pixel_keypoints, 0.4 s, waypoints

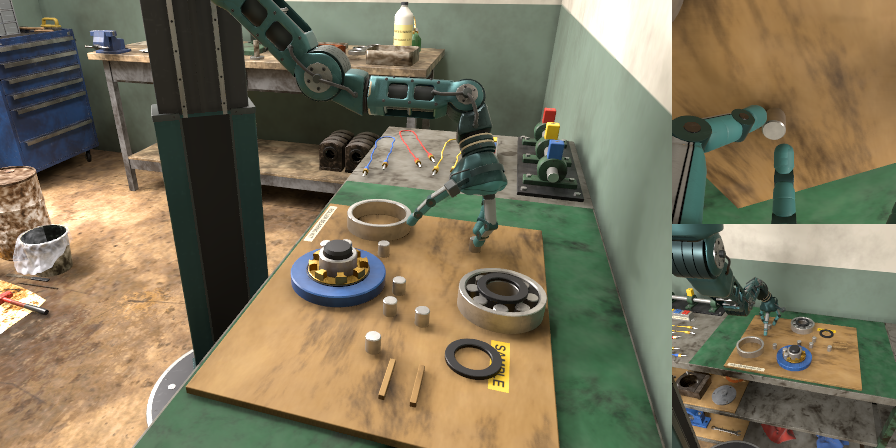R 255 16 959, 1 89 46, -30 -43 85, 92, tips 0 -26 153, 97 56 136, -22 13 153. Base. Camera 502, -1 -89 -46

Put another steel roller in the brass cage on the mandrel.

R640429504649539501617497506t500499500i500501500m500500500 B500500500
